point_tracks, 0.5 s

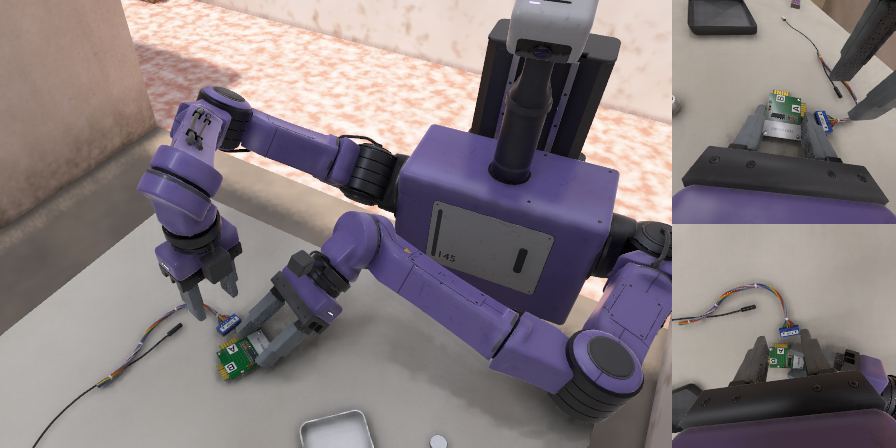R -173 104 740, 1 72 70, 69 -51 52, 46. L -111 168 744, -72 69 1, -55 -58 60, 50. Base. Camera 655, -1 -72 -69
0: (195.2, 237.1, 0.657)
1: (192.7, 310.6, 0.723)
2: (230.3, 283.3, 0.757)
10: (317.4, 283.0, 0.743)
11: (245.4, 324.5, 0.765)
12: (268.0, 359.9, 0.723)
base: (0.000, 0.000, 0.000)

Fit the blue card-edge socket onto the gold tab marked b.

0: (208.8, 263.1, 0.696)
1: (205.5, 330.7, 0.763)
2: (240.4, 303.7, 0.797)
10: (317.4, 283.0, 0.743)
11: (246.9, 326.9, 0.762)
12: (266.4, 357.3, 0.726)
